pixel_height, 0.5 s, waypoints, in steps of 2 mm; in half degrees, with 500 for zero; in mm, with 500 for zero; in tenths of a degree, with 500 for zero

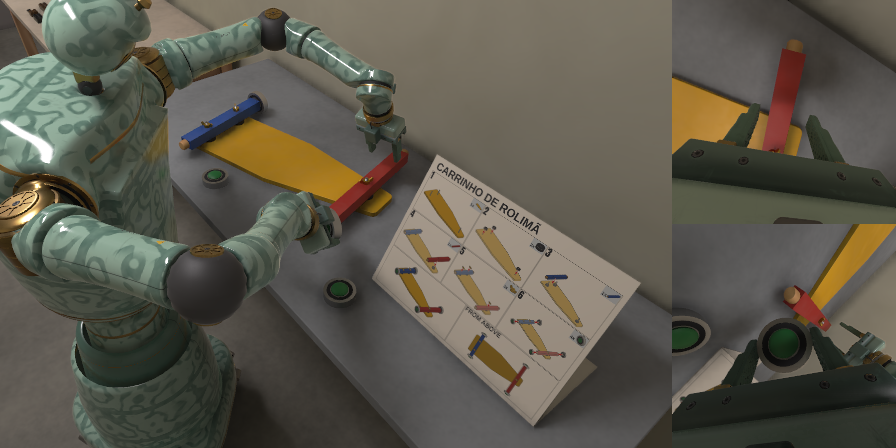R -16 733 807, 33 67 66, -39 -54 75, 67. L 124 741 1088, 18 96 23, 80 0 -60, 62. Base. Camera 1648, 0 67 74, 100 -1 0

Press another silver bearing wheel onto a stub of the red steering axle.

R311205463487456470490 L384151454 B500500500
